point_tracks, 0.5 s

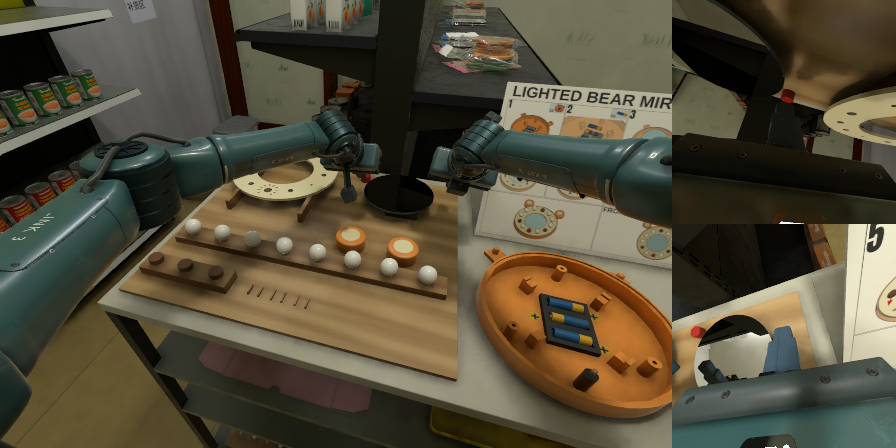R 244 -88 686, 15 12 98, 95 27 -18, 0. L 57 -116 735, 29 15 95, -94 -13 31, 0. Base. Head 17 39. Camera 448, 0 -78 -63
0: (465.0, 164.2, 0.568)
1: (446.5, 180.1, 0.688)
2: (456.1, 182.5, 0.684)
10: (347.0, 152.7, 0.621)
11: (356.1, 171.1, 0.738)
12: (364.7, 171.8, 0.732)
base: (0.000, 0.000, 0.000)
head: (0.301, 0.682)

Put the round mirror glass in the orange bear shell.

0: (453.2, 181.1, 0.593)
1: (437.2, 194.1, 0.713)
2: (446.6, 196.4, 0.709)
10: (343.9, 164.3, 0.642)
11: (352.3, 180.4, 0.759)
12: (362.0, 181.2, 0.752)
head: (0.299, 0.682)
